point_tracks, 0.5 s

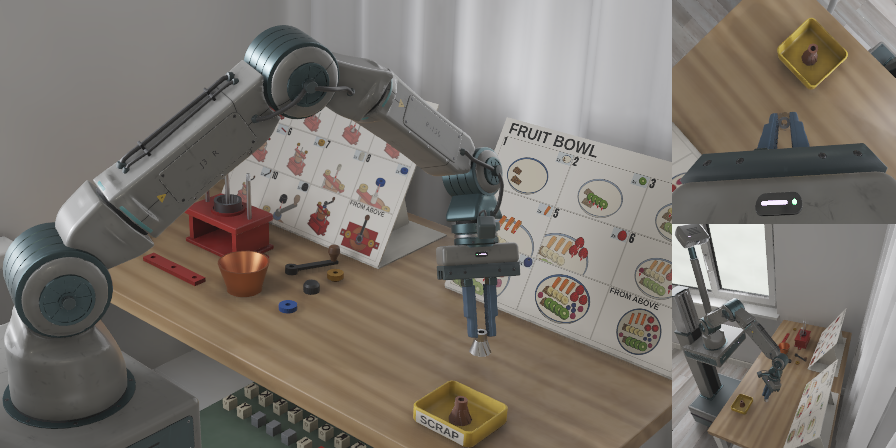R 209 150 1569, 6 100 -2, -99 6 -13, 16. Camera 858, 1 -91 -41
0: (475.6, 244.0, 1.571)
1: (492.7, 326.7, 1.571)
2: (468.6, 328.4, 1.567)

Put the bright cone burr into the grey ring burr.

0: (424.0, 163.3, 1.587)
1: (447.1, 243.1, 1.592)
2: (429.6, 246.5, 1.582)
